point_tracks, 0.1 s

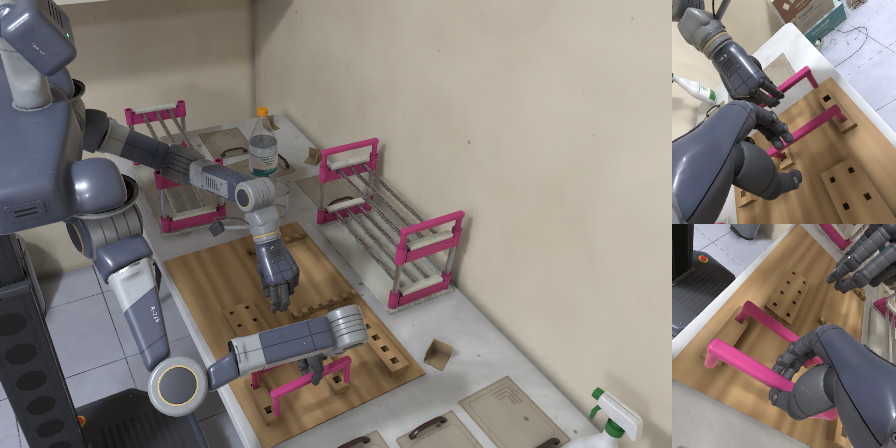R -52 313 1244, 0 85 52, -51 -45 73, 13, tips 15 30 124, 23 58 126, 6 58 125, -10 40 59, -21 40 54. L -141 167 1323, -6 79 61, -50 -55 67, 34, tips 15 -22 125, 23 -71 126, 6 -71 125, -10 -40 66, -22 -39 60. Base. Camera 1868, 6 -79 -61
0: (309.1, 329.5, 1.181)
1: (314.0, 378.3, 1.232)
2: (306.4, 368.2, 1.256)
3: (0.015, 0.030, 0.124)
4: (0.023, 0.058, 0.126)
5: (0.006, 0.058, 0.125)
6: (-0.010, 0.040, 0.059)
7: (-0.021, 0.040, 0.054)
10: (271.0, 257.6, 1.250)
11: (266.2, 290.9, 1.341)
12: (276.6, 306.3, 1.305)
13: (0.015, -0.022, 0.125)
14: (0.023, -0.071, 0.126)
15: (0.006, -0.071, 0.125)
16: (-0.010, -0.040, 0.066)
17: (-0.022, -0.039, 0.060)
base: (0.000, 0.000, 0.000)

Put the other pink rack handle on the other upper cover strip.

0: (321.5, 347.1, 1.147)
1: (324.3, 394.4, 1.202)
2: (319.4, 387.7, 1.217)
3: (0.017, 0.047, 0.119)
4: (0.022, 0.048, 0.122)
5: (0.006, 0.049, 0.121)
6: (-0.010, 0.041, 0.058)
7: (-0.021, 0.041, 0.053)
10: (274.6, 267.0, 1.246)
11: (269.7, 299.9, 1.337)
12: (280.1, 315.5, 1.301)
16: (-0.010, -0.040, 0.067)
17: (-0.021, -0.039, 0.060)
